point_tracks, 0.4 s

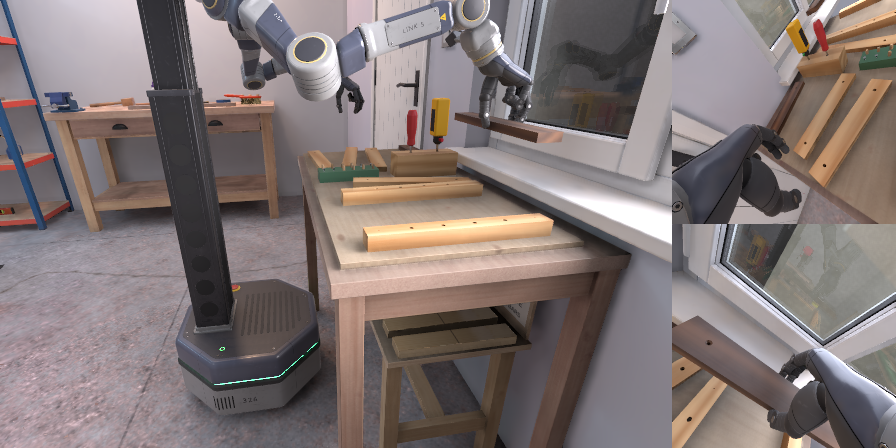R 355 -222 768, 2 92 39, 99 -7 12, 43, tips 15 18 124, 24 75 125, 6 75 125, -10 43 56, -22 41 51. L 50 -458 1420, 2 92 39, -90 -15 42, 52, tips 15 -13 124, 24 -80 125, 6 -80 125, -10 -40 66, -21 -39 60. Base. Camera 1065, -2 -92 -39
0: (508.3, 59.6, 0.721)
1: (485.2, 121.0, 0.764)
2: (512.2, 120.0, 0.772)
3: (0.015, 0.018, 0.124)
4: (0.024, 0.075, 0.125)
5: (0.006, 0.075, 0.125)
6: (-0.010, 0.043, 0.056)
7: (-0.022, 0.041, 0.051)
10: (347.3, 76.4, 1.374)
11: (339.4, 108.6, 1.435)
12: (355.8, 109.0, 1.405)
13: (0.015, -0.013, 0.124)
14: (0.024, -0.080, 0.125)
15: (0.006, -0.080, 0.125)
16: (-0.010, -0.040, 0.066)
17: (-0.021, -0.039, 0.060)
base: (0.000, 0.000, 0.000)

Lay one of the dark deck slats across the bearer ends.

0: (512.0, 106.6, 0.725)
1: (492.4, 165.1, 0.768)
2: (512.9, 163.8, 0.774)
3: (0.016, 0.037, 0.120)
4: (0.023, 0.066, 0.123)
5: (0.006, 0.066, 0.123)
6: (-0.010, 0.044, 0.055)
7: (-0.021, 0.041, 0.051)
10: (347.3, 76.5, 1.374)
11: (339.4, 108.6, 1.436)
12: (355.8, 109.0, 1.406)
15: (0.006, -0.079, 0.125)
17: (-0.022, -0.039, 0.059)
